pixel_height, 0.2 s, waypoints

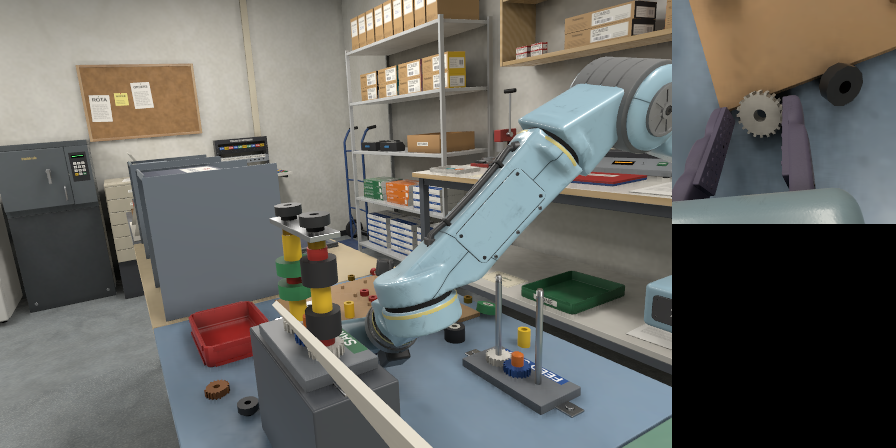R 28 325 603, -25 68 69, 96 6 29, 39. Camera 344, -2 22 98, 100 8 0

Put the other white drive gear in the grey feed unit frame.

R371347019500499501461
